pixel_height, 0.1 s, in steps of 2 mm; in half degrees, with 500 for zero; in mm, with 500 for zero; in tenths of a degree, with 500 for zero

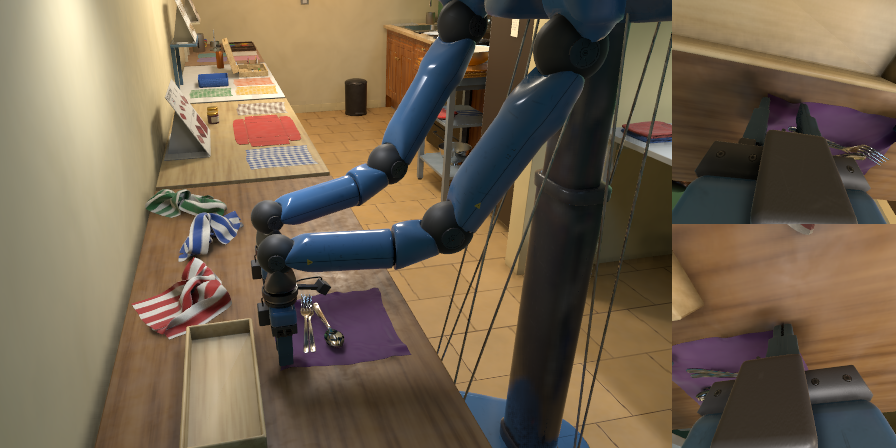R -160 727 1123, 0 100 0, -20 0 98, 2. L -118 713 923, 0 100 0, -20 0 98, 40. Base. Camera 1540, -1 42 91, 100 2 0

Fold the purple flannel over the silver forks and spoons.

R273303405500500500502 L283354409500500500500 B500500500
